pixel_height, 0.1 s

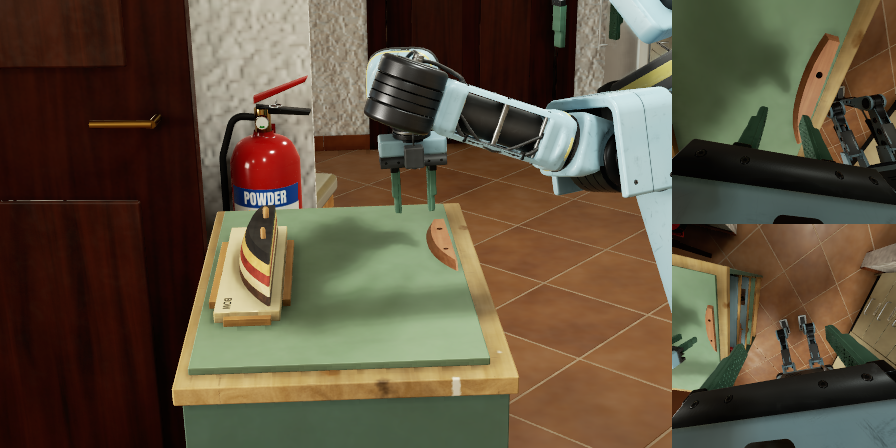R 436 404 1991, 0 100 0, 90 0 44, 110. L 113 643 1798, 3 100 0, 100 -3 2, 45. Base. Camera 737, -1 35 94, 100 3 0

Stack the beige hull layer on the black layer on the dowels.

R587035333500500500500 L434215066500500502500 B500500500
